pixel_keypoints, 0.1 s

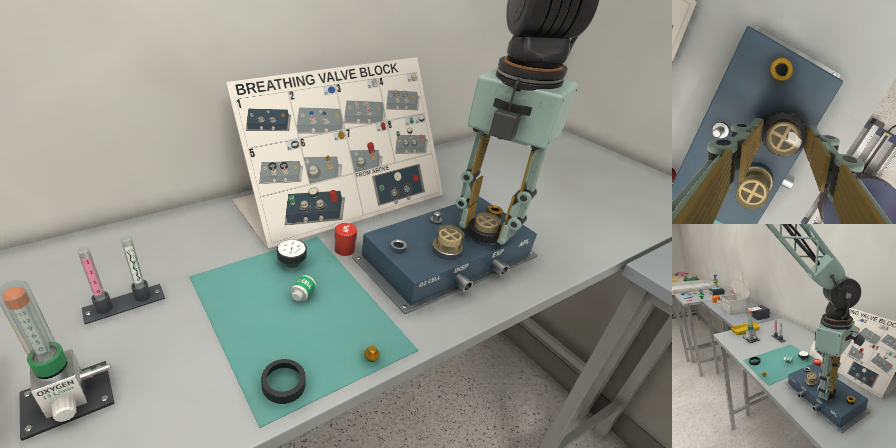R 259 -7 768, -5 82 57, 78 39 -50, 56. Base. Camera 512, 4 -82 -57

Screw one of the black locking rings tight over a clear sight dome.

R668399503636479509664509498 B500500500
